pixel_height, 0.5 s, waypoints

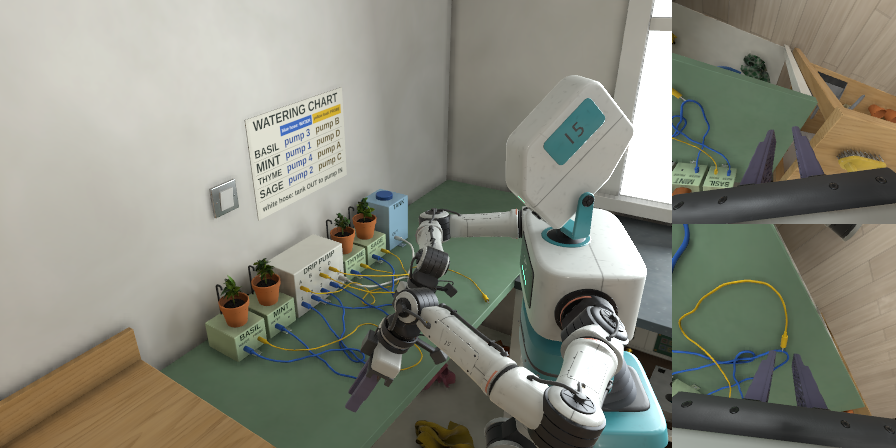R 79 888 1079, -40 91 -8, 20 0 -98, 28. L -11 801 841, -46 88 9, -18 0 -98, 29. Base. Camera 955, -3 44 90, 100 6 0

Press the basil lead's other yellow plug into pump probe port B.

R390368015500499500500
